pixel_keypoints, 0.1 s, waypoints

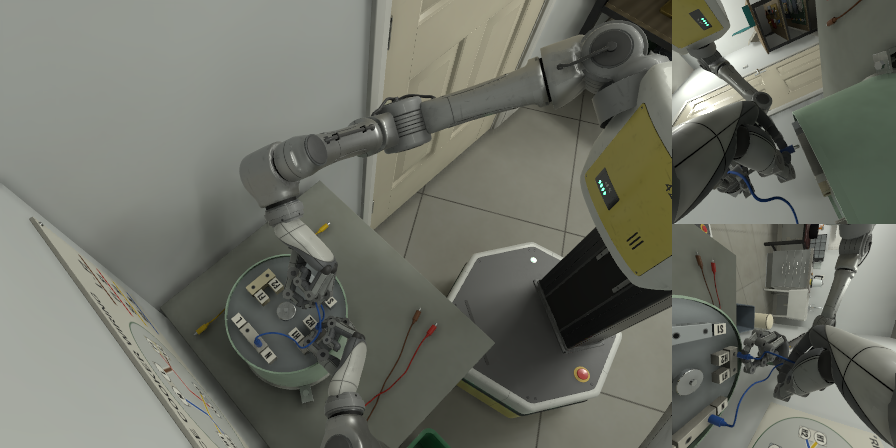R -60 138 823, -28 94 20, 93 31 -18, 0, tips 19 47 123, 19 58 125, 7 48 68, -11 47 60. L -36 189 894, -67 -50 54, -70 66 -27, 0, tips 18 -42 121, 19 -62 123, 7 -49 68, -12 -47 60. Base. Camera 1820, -2 -45 -90

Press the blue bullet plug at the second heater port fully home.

R483520499t501509496i502490494m500500501r500500502 L525716507475659506485644507t504466480i508534473m500500500r500500500 B500500500
